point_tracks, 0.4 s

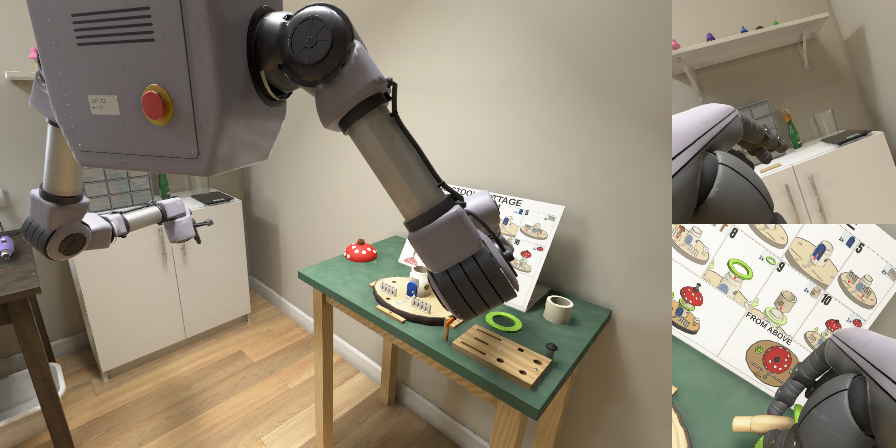R 362 124 893, -2 92 39, 76 -24 61, 1, tips 15 35 124, 21 58 125, 5 45 62, -12 43 55, -28 40 51. L -502 11 1253, -6 43 90, 49 80 -35, 96, tips 15 12 123, 26 -105 124, 5 -106 125, -16 -106 122, -40 -102 103. Base. Camera 528, 1 -95 -33
0: (489.3, 228.6, 0.847)
1: (478.3, 274.2, 0.886)
2: (482.7, 271.4, 0.899)
3: (0.015, 0.035, 0.124)
4: (0.021, 0.058, 0.125)
5: (0.005, 0.045, 0.062)
6: (-0.012, 0.043, 0.055)
7: (-0.028, 0.040, 0.051)
10: (180.2, 210.1, 1.145)
11: (197.3, 239.6, 1.233)
12: (185.7, 213.0, 1.274)
13: (0.015, 0.012, 0.123)
14: (0.026, -0.105, 0.124)
15: (0.005, -0.106, 0.125)
16: (-0.016, -0.106, 0.122)
17: (-0.040, -0.102, 0.103)
base: (0.000, 0.000, 0.000)

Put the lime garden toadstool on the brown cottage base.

0: (450.8, 213.2, 0.877)
1: (455.8, 258.2, 0.911)
2: (456.3, 254.4, 0.928)
3: (0.017, 0.042, 0.122)
4: (0.020, 0.051, 0.123)
6: (-0.012, 0.042, 0.056)
7: (-0.027, 0.040, 0.051)
10: (180.1, 210.1, 1.145)
11: (197.2, 239.6, 1.233)
12: (185.6, 213.0, 1.274)
